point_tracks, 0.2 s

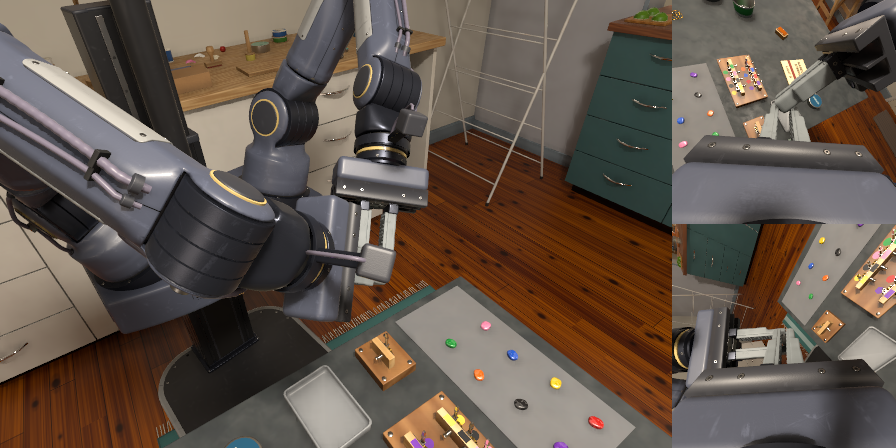R 44 53 453, 58 21 79, -11 98 -18, 7. L 43 48 473, -10 98 -18, -98 -13 -15, 15. Camera 527, -6 -80 -60
0: (306.1, 254.1, 0.358)
1: (374.6, 258.2, 0.455)
2: (372.5, 281.6, 0.450)
10: (379.3, 166.7, 0.494)
11: (356.6, 261.7, 0.471)
12: (385.3, 265.1, 0.476)

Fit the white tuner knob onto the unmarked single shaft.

0: (306.0, 254.3, 0.358)
1: (374.3, 261.1, 0.454)
2: (372.8, 278.8, 0.451)
10: (379.3, 167.3, 0.494)
11: (350.4, 261.7, 0.469)
12: (391.4, 266.5, 0.477)
